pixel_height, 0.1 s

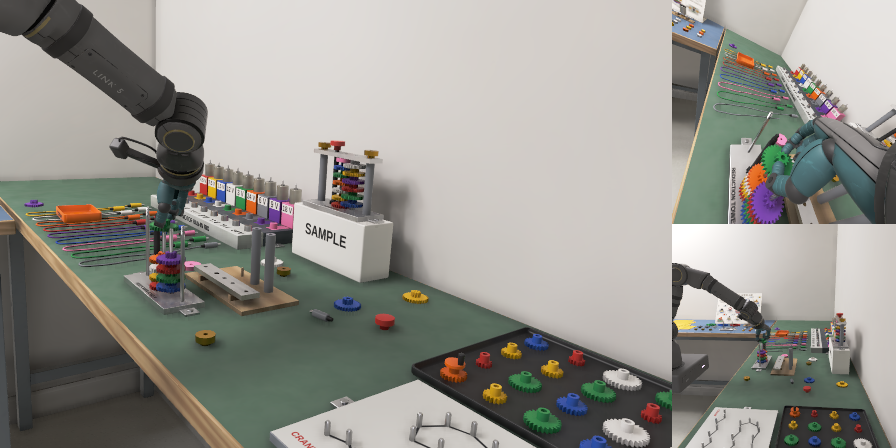R -260 221 897, -26 96 6, 5 -5 100, 6, tips 15 26 90, 15 51 92, 6 37 56. Base. Camera 333, 1 22 98, 100 -7 0

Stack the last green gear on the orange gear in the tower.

R163226112500500500496t500502499i500497499m500500500 B500500500
